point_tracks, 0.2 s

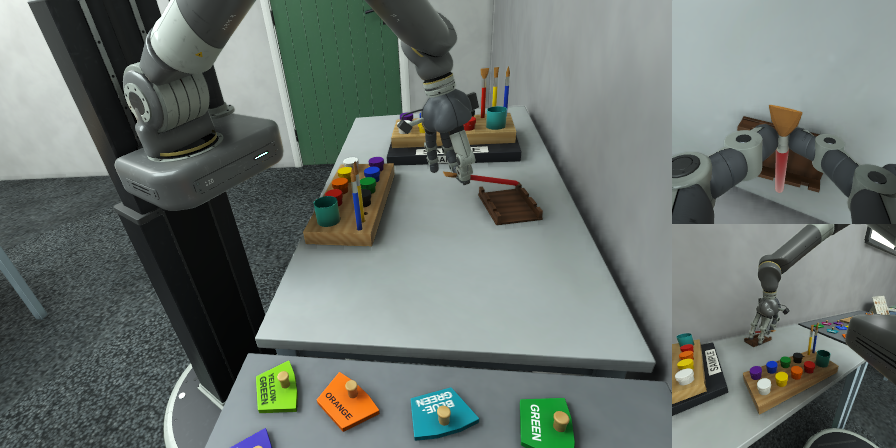R 268 -112 910, 33 86 38, -9 -37 92, 6, tips 0 -16 175, 30 99 174, 0 13 178, -30 98 175. Base. Camera 530, -14 -84 -53
0: (446.8, 117.6, 0.865)
1: (462.0, 172.6, 0.898)
2: (457.7, 169.5, 0.922)
3: (0.000, -0.016, 0.175)
4: (0.030, 0.099, 0.174)
5: (0.000, 0.013, 0.178)
6: (-0.030, 0.098, 0.175)
base: (0.000, 0.000, 0.000)

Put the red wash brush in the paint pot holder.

0: (443.2, 112.2, 0.862)
1: (450.7, 169.6, 0.897)
2: (447.0, 167.5, 0.916)
3: (0.000, -0.010, 0.173)
4: (0.030, 0.095, 0.176)
5: (0.000, 0.003, 0.173)
6: (-0.030, 0.094, 0.177)
